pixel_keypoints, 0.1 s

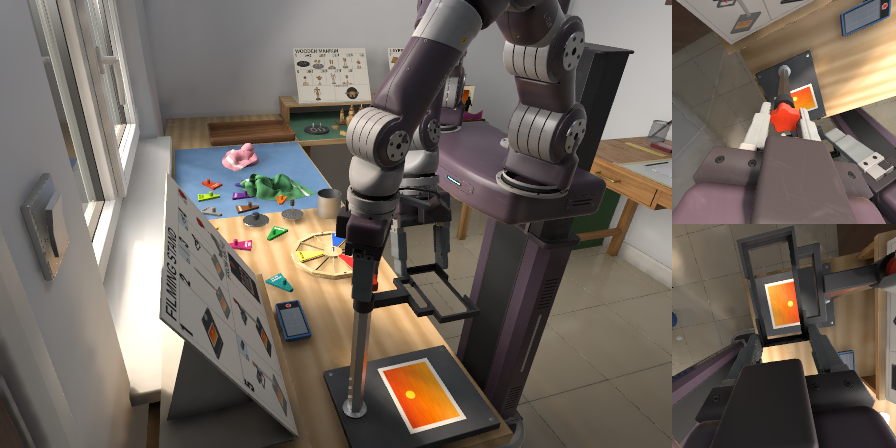R 148 69 760, 7 98 17, -95 12 -28, 68. L 43 88 656, -5 87 49, 26 -46 85, 38. Base. Camera 688, 4 -88 -48

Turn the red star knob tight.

R581455500604554498564562502 L535480503539578488517597515
